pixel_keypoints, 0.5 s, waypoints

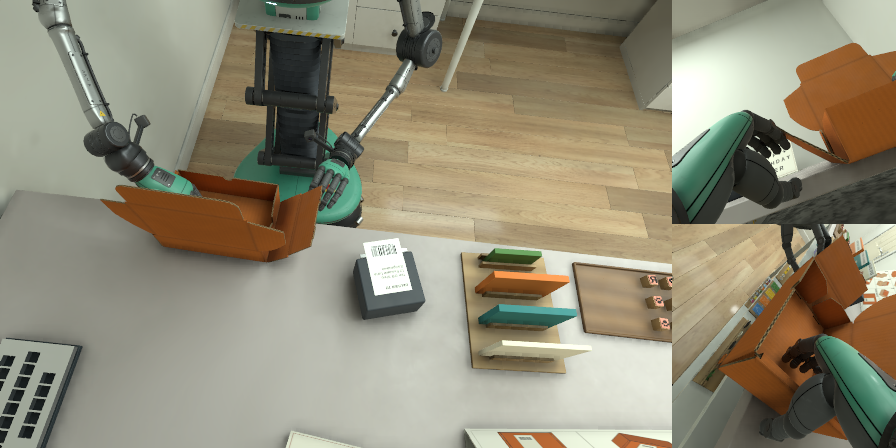R -346 -25 908, -14 64 75, 99 17 4, 78, tips 15 0 124, 21 93 125, 4 93 125, -13 94 122, -28 95 107. L -59 -47 930, -44 89 -12, -7 11 99, 39, tips 15 -20 124, 21 -73 125, 4 -75 125, -12 -77 121, -28 -79 110. Base. Camera 1689, 6 -45 -89

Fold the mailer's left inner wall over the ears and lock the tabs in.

R340428512324479509371490512t500500500i503504500m500500500r500500500l500500500 L497409442472481456459467452t500502500i501494501m500499500r500500500l500500500 B500500500
